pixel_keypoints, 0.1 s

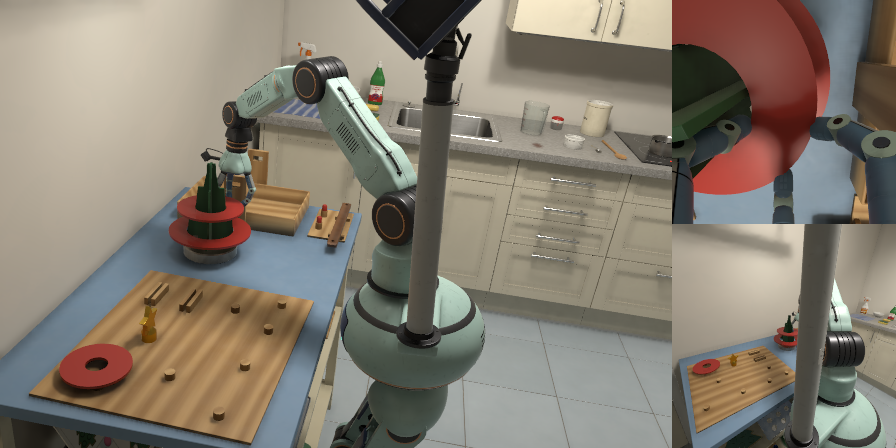R -301 -68 1821, -15 92 36, 65 -18 73, 52, tips 0 -38 147, 28 14 146, -28 16 146. Base. Camera 869, 10 -90 -42

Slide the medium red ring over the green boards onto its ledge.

R399404500388465503403461497t500501500i499500500m501500500 B500500500
